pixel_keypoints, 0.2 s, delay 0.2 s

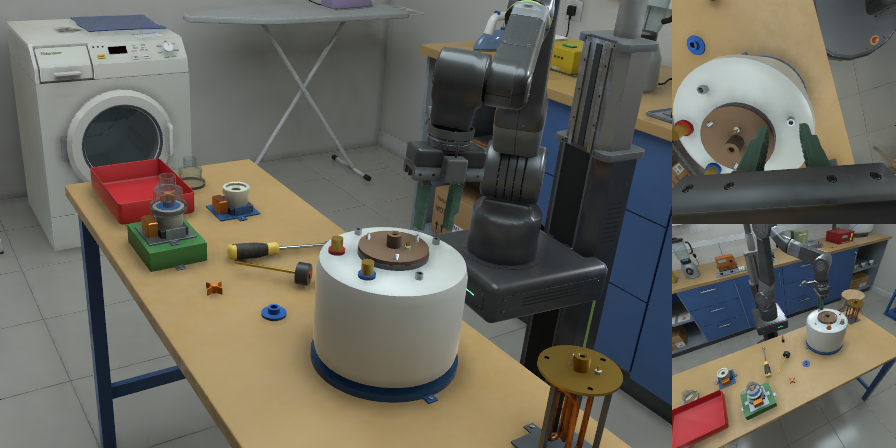R 151 -4 1164, -11 92 38, 96 0 28, 36. Camera 698, 5 -91 -42

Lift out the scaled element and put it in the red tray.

R613370497567471494600492469
